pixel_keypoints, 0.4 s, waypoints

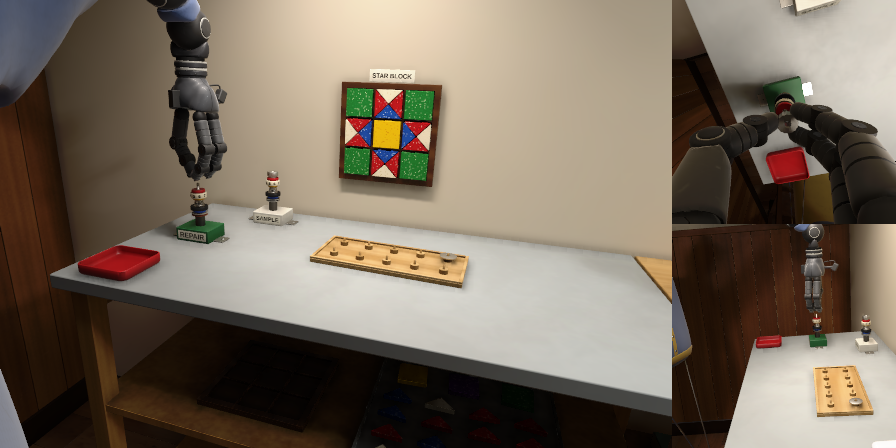R -283 -113 914, -4 95 30, 82 21 -54, 10, tips 0 -16 176, 15 16 177, -15 16 177. Camera 331, 3 -95 -31

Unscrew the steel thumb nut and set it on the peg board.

R370309490371400489376402490t500522489i500484493m500483493
